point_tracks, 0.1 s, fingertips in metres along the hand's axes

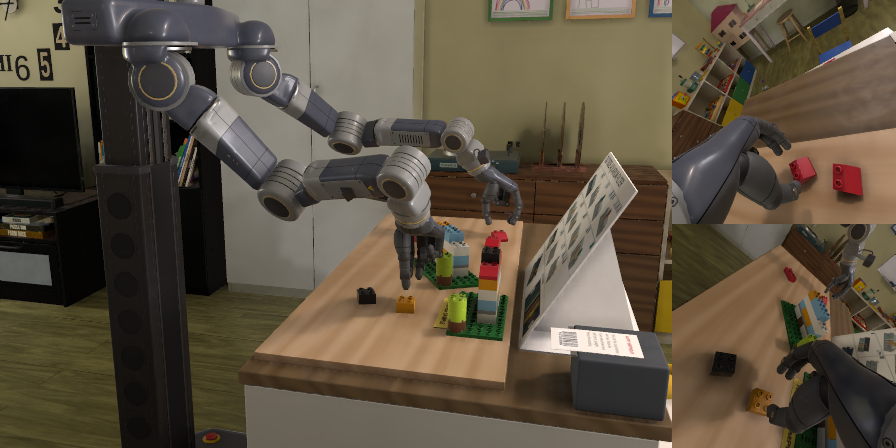R 133 94 1201, 1 97 25, 35 -24 91, 43, tips 15 18 124, 24 76 126, 6 76 126, -10 40 66, -21 39 60. L 404 -12 1645, 0 97 24, -99 4 -16, 43, tips 15 -18 124, 24 -76 126, 6 -76 126, -9 -40 66, -21 -39 60. Base. Camera 456, -1 -97 -24
0: (410.5, 210.3, 1.171)
1: (404.9, 280.9, 1.173)
2: (413.6, 269.9, 1.230)
3 thumb: (0.015, 0.018, 0.124)
4 index: (0.024, 0.076, 0.126)
5 middle: (0.006, 0.076, 0.126)
6 ring: (-0.010, 0.040, 0.066)
7 little: (-0.021, 0.039, 0.060)
10: (502.2, 170.0, 1.616)
11: (487.2, 218.8, 1.640)
12: (511.5, 217.7, 1.650)
13 thumb: (0.015, -0.018, 0.124)
14 index: (0.024, -0.076, 0.126)
15 middle: (0.006, -0.076, 0.126)
16 ring: (-0.009, -0.040, 0.066)
17 little: (-0.021, -0.039, 0.060)
base: (0.000, 0.000, 0.000)

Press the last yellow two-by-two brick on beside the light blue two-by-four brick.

0: (407.8, 213.3, 1.164)
1: (404.3, 284.6, 1.163)
2: (408.6, 273.5, 1.223)
4 index: (0.024, 0.075, 0.126)
5 middle: (0.006, 0.076, 0.125)
10: (502.2, 170.0, 1.616)
11: (487.2, 218.9, 1.640)
12: (511.6, 217.8, 1.650)
13 thumb: (0.015, -0.017, 0.124)
14 index: (0.024, -0.075, 0.125)
16 ring: (-0.009, -0.041, 0.066)
